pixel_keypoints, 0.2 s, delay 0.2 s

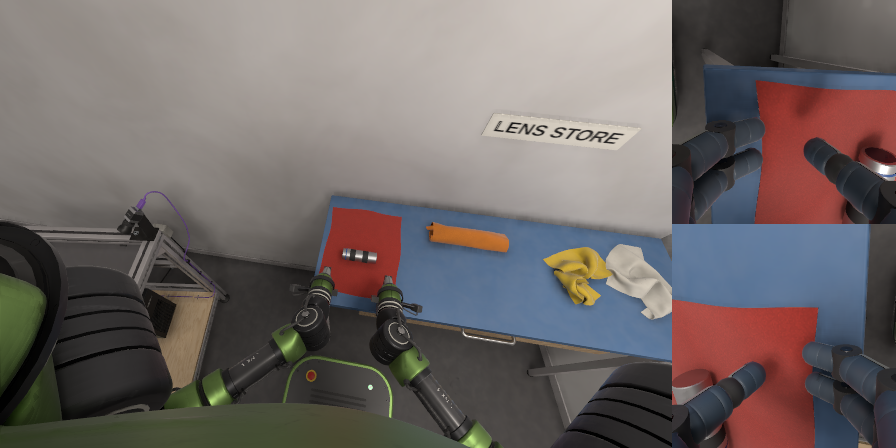R 144 211 845, 6 11 99, -15 98 -10, 25, tips 0 -21 145, 12 21 147, -12 21 146. L -30 188 860, 6 12 99, 15 -98 10, 26, tips 0 22 145, 12 -21 146, -12 -21 146. Base. Camera 1710, 0 -52 -86

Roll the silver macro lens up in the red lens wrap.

R552615506548591505546618504t500499500i500501500m500500500 L485598505490577505488605504t500501500i500499500m500499500 B500500500
